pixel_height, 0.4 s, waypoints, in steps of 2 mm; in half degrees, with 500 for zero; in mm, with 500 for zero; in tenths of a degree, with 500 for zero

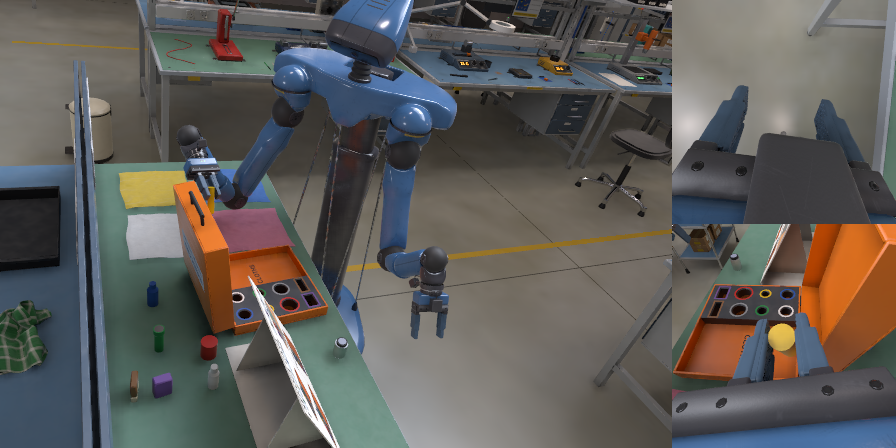R -215 911 1391, 49 41 -77, -80 -13 -59, 25. L 478 1091 1107, 10 89 -45, -98 0 -21, 71. Base. Camera 1978, 11 56 82, 98 -18 0

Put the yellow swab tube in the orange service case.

R241227514515485507497 L426333444 B500500500
